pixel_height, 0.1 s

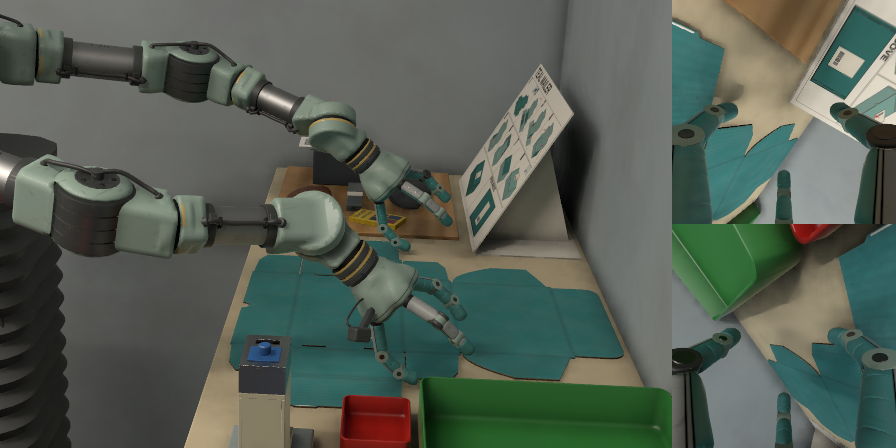R 164 641 1330, 74 67 -3, -32 39 86, 108, tips 0 -62 146, 54 31 147, -54 31 146. L 185 639 1820, 74 67 -3, 39 -40 83, 114, tips 0 65 147, 56 -33 146, -56 -33 147. Base. Camera 707, 1 34 94, 100 -3 0

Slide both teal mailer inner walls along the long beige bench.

R443344065500500500501t500500500i500500500m500500500 L430220067500500500501t500500500i500500500m500500500 B500500500
